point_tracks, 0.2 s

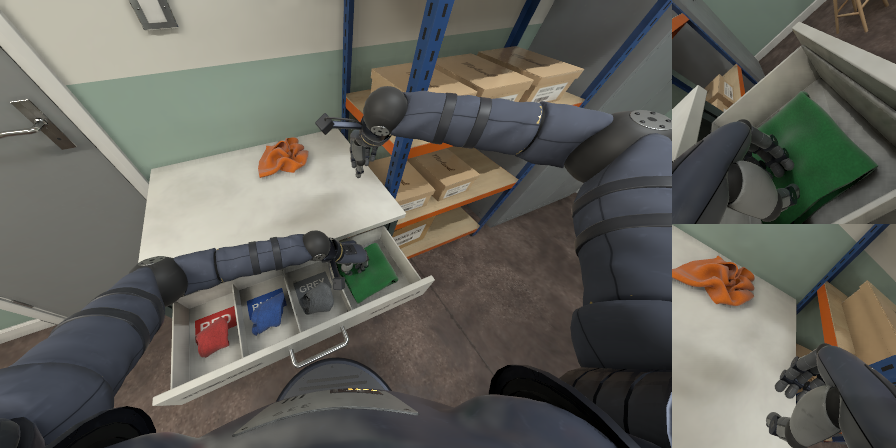R 57 -147 590, 0 62 79, -10 -78 62, 24, tips 15 27 124, 21 66 125, 4 67 125, -13 67 121, -28 68 110. L 58 147 706, 3 61 80, -92 32 -21, 16, tips 15 -32 124, 21 -63 126, 5 -62 125, -12 -62 122, -28 -64 109. Base. Head -5 52. Camera 1356, 0 -62 -79
0: (360.7, 122.9, 0.496)
1: (357.9, 172.5, 0.577)
2: (355.2, 161.9, 0.604)
3: (0.015, 0.027, 0.124)
4: (0.021, 0.066, 0.125)
5: (0.004, 0.067, 0.125)
6: (-0.013, 0.067, 0.121)
7: (-0.028, 0.068, 0.110)
10: (355.0, 250.3, 0.611)
11: (348.3, 271.7, 0.702)
12: (358.5, 267.6, 0.710)
13: (0.015, -0.032, 0.124)
14: (0.021, -0.063, 0.126)
15: (0.005, -0.062, 0.125)
16: (-0.012, -0.062, 0.122)
17: (-0.028, -0.064, 0.109)
base: (0.000, 0.000, 0.000)
head: (-0.088, 0.907)

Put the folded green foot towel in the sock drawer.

0: (360.6, 122.9, 0.496)
1: (357.8, 172.5, 0.577)
2: (355.2, 161.9, 0.604)
5: (0.004, 0.066, 0.125)
7: (-0.028, 0.068, 0.109)
10: (353.4, 249.8, 0.606)
11: (346.8, 271.5, 0.697)
12: (357.1, 267.4, 0.705)
14: (0.021, -0.064, 0.125)
15: (0.004, -0.062, 0.125)
head: (-0.086, 0.907)
